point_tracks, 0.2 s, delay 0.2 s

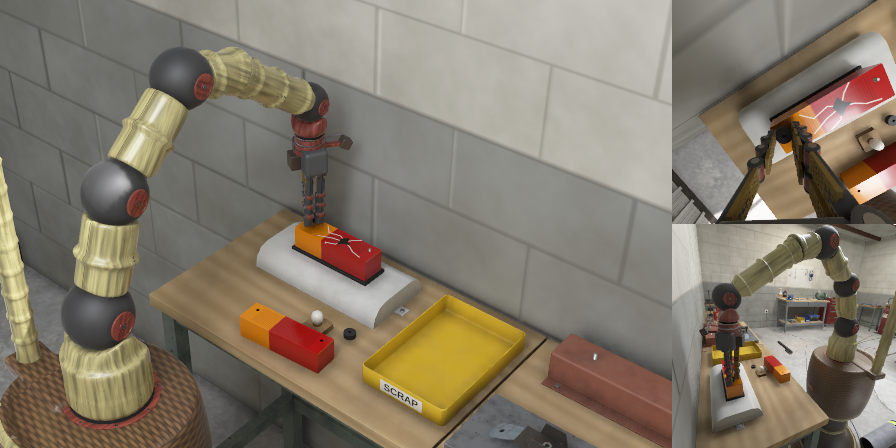R -55 -25 2340, 0 81 58, 36 54 -76, 24. Camera 1460, 0 -82 -57
0: (309.2, 165.6, 2.271)
1: (306.7, 206.4, 2.357)
2: (313.4, 216.9, 2.324)

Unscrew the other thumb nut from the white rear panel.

0: (309.7, 166.0, 2.266)
1: (304.9, 206.4, 2.354)
2: (316.3, 218.4, 2.316)
